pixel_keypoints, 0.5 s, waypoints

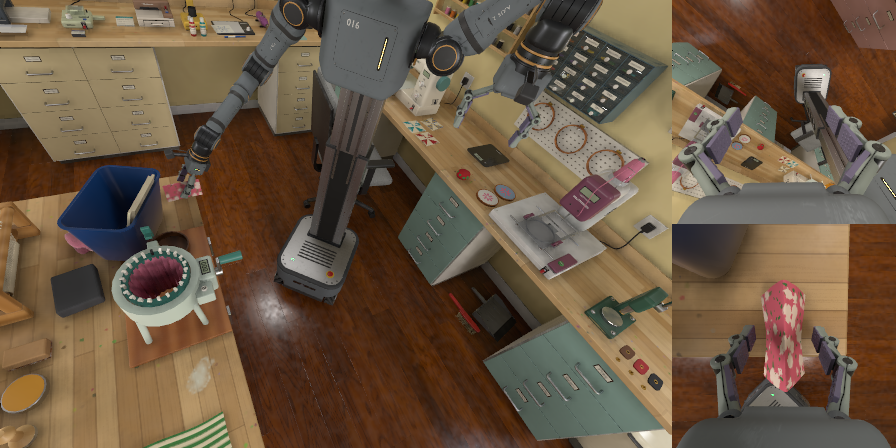R -560 -137 1102, -60 64 48, -41 -76 51, 76. L 305 -184 626, -18 61 77, -93 -36 7, 106. Camera 1756, 18 -61 -77

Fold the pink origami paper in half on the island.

R360399489350448492346425485 L682282500
